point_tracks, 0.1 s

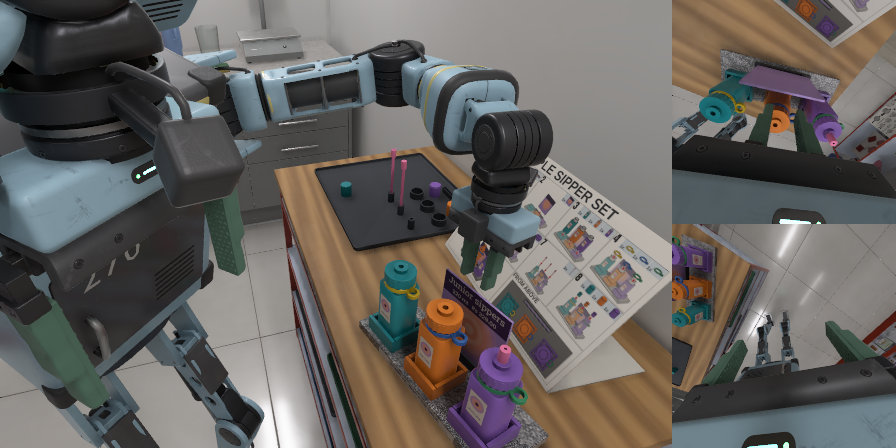R -108 55 274, 3 82 57, -48 51 -71, 110. L 210 73 630, -1 84 54, 50 47 -72, 30. Base. Camera 658, -2 -82 -57
0: (104.6, 134.1, 0.205)
1: (232.8, 252.3, 0.321)
2: (75.2, 389.3, 0.228)
10: (494.1, 202.0, 0.565)
11: (490.0, 282.1, 0.612)
12: (464.8, 263.3, 0.648)
base: (0.000, 0.000, 0.000)

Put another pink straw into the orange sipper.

0: (104.6, 134.7, 0.206)
1: (232.6, 252.7, 0.321)
2: (75.0, 389.7, 0.228)
10: (478.3, 184.8, 0.614)
11: (475.6, 259.8, 0.662)
12: (452.8, 243.4, 0.698)
